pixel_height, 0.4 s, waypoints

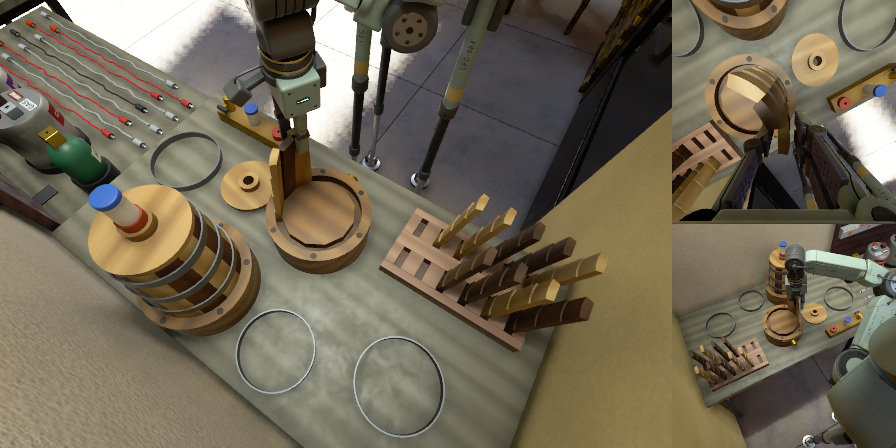R -69 416 375, -4 100 8, -44 -9 89, 26. Base. Camera 652, -1 89 45, 100 1 0

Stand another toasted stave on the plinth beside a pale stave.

R300121277500498500503 B500500500
